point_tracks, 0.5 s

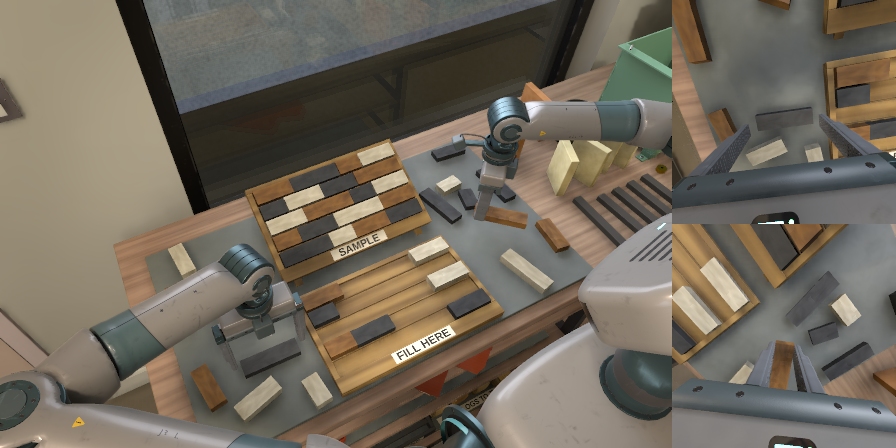R 340 -36 1160, 2 64 77, 30 -74 61, 33. L -134 241 963, 2 64 77, 90 -34 26, 128. Base. Camera 957, -2 -64 -77
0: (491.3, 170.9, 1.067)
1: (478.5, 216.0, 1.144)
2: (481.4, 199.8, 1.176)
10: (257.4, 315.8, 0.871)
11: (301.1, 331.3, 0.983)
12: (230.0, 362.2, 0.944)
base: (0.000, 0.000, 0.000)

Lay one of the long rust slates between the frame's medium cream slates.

0: (453.2, 201.1, 1.014)
1: (445.4, 241.0, 1.099)
2: (443.3, 234.0, 1.112)
10: (257.4, 315.9, 0.871)
11: (301.1, 331.4, 0.982)
12: (230.0, 362.4, 0.944)
